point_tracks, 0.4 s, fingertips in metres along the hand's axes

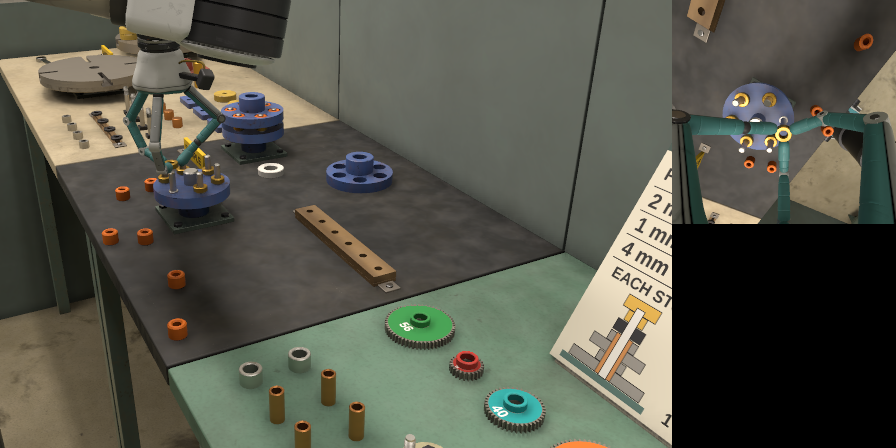R -252 -67 1146, -1 90 44, -87 20 -44, 18, tips 0 -16 166, 13 8 166, -13 7 166. Base. Camera 524, 1 -90 -44
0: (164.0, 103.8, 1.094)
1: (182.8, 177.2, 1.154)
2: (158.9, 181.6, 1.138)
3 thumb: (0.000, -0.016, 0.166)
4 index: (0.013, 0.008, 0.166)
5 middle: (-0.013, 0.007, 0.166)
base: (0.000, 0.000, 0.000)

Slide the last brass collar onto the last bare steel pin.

0: (164.5, 110.0, 1.098)
1: (178.8, 183.7, 1.155)
2: (164.2, 186.4, 1.145)
3 thumb: (0.000, -0.014, 0.165)
4 index: (0.010, 0.006, 0.165)
5 middle: (-0.010, 0.006, 0.165)
